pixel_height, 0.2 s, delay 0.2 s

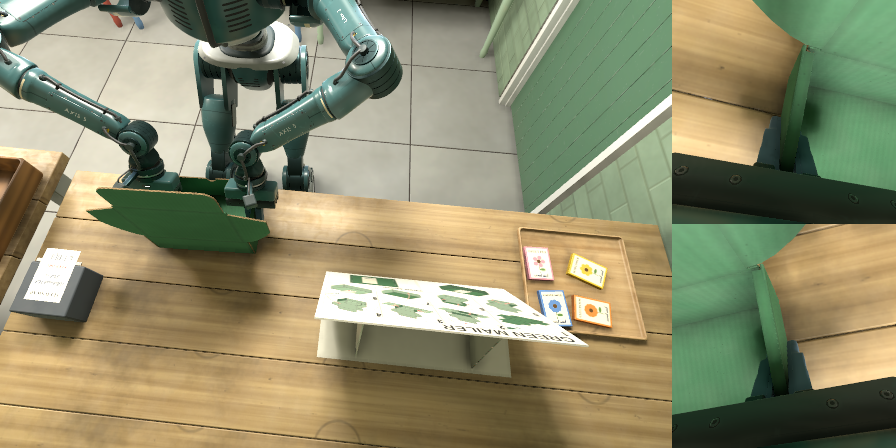R -411 801 367, -3 88 -48, -100 0 6, 9. L -182 803 348, -3 89 -46, -100 0 7, 9. Base. Camera 829, 2 91 40, 100 -2 0

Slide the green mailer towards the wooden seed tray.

R164220014501500499521 L255226022499501500491 B500500500
